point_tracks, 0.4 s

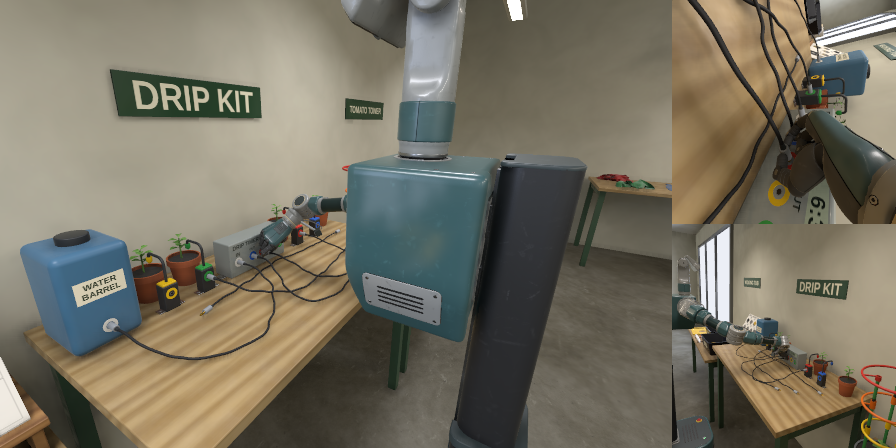R -253 108 1153, -53 67 52, -46 28 -84, 3, tips 18 34 106, 19 59 108, 7 46 63, -10 43 56, -22 42 51. Base. Camera 513, 2 -95 -31
0: (279.9, 231.0, 1.092)
1: (267.4, 251.7, 1.163)
2: (263.2, 254.0, 1.144)
3: (0.018, 0.034, 0.106)
4: (0.019, 0.059, 0.108)
5: (0.007, 0.046, 0.063)
6: (-0.010, 0.043, 0.056)
7: (-0.022, 0.042, 0.051)
base: (0.000, 0.000, 0.000)

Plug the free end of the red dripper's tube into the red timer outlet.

0: (279.5, 230.5, 1.093)
1: (266.7, 251.3, 1.163)
2: (263.1, 253.3, 1.146)
3: (0.019, 0.052, 0.096)
4: (0.022, 0.042, 0.096)
6: (-0.010, 0.044, 0.055)
7: (-0.021, 0.042, 0.051)
